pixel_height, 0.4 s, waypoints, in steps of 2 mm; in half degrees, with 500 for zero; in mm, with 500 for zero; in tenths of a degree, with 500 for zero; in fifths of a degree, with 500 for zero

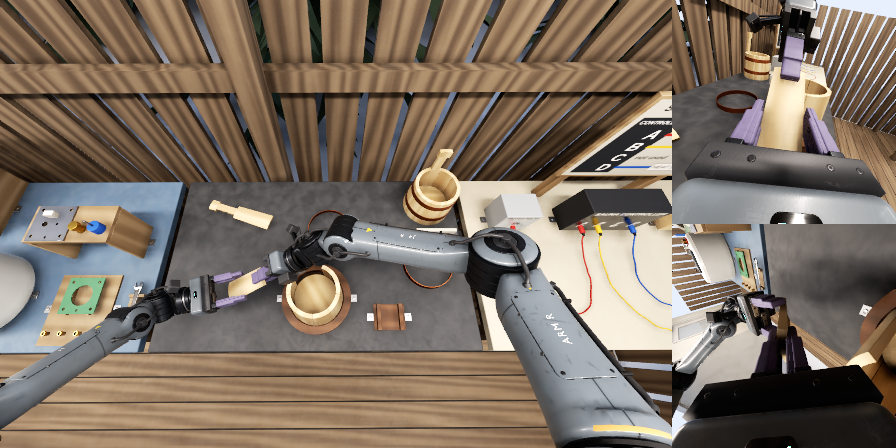R -203 703 156, -78 58 -21, 56 81 15, 13. L -264 737 140, 96 6 26, 27 -1 -96, 55. Base. Head 0 66. Camera 1708, 0 91 41, 100 0 0

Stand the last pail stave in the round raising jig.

R259277503499500500487 L239285485500500500517 B500500500
